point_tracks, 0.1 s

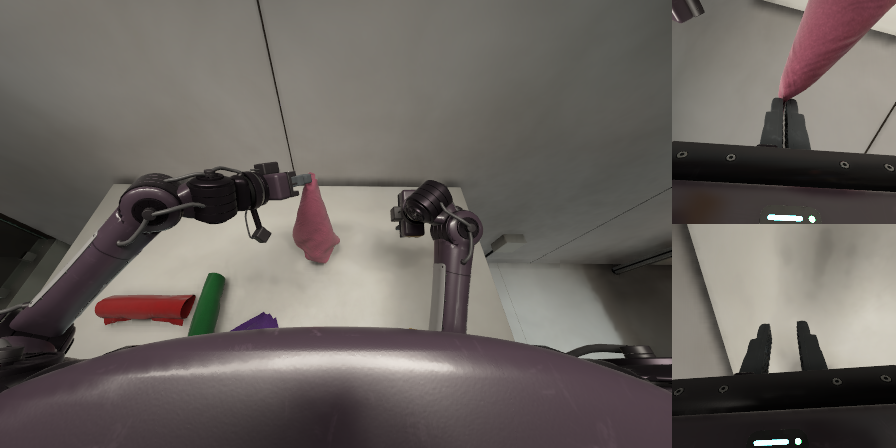R 182 -7 660, 0 17 98, 1 98 -17, 26. L -72 -103 528, 61 -29 74, -78 -7 62, 2. Base. Head 0 58. Camera 1641, 0 -53 -85
0: (412.7, 210.9, 0.542)
1: (398.3, 212.6, 0.664)
2: (399.2, 228.3, 0.656)
10: (258.8, 187.6, 0.440)
11: (300.1, 178.3, 0.535)
12: (307.0, 177.8, 0.521)
base: (0.000, 0.000, 0.000)
head: (0.000, 1.013)

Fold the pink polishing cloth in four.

0: (412.8, 210.9, 0.542)
1: (398.3, 212.6, 0.664)
2: (399.2, 228.3, 0.656)
10: (256.9, 185.4, 0.437)
11: (301.1, 175.6, 0.528)
12: (308.0, 176.2, 0.513)
head: (0.000, 1.012)
